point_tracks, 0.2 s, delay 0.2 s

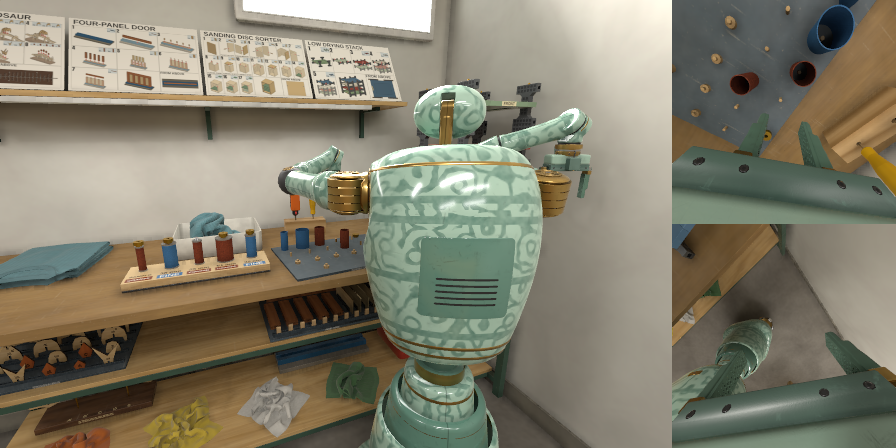R 705 -95 1017, 1 97 26, 100 1 -7, 110. L -10 -69 1361, 0 97 25, -71 -17 68, 43. Base. Camera 445, -1 -97 -26
0: (566.3, 153.9, 0.986)
1: (538.1, 192.9, 1.021)
2: (581.5, 192.9, 1.012)
10: (332.4, 177.9, 1.331)
11: (327.4, 205.5, 1.383)
12: (337.9, 207.6, 1.340)
base: (0.000, 0.000, 0.000)

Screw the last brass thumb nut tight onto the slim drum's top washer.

0: (566.3, 153.9, 0.986)
1: (538.1, 192.9, 1.022)
2: (581.5, 193.0, 1.012)
10: (352.5, 185.8, 1.393)
11: (345.9, 212.1, 1.440)
12: (358.6, 213.7, 1.409)
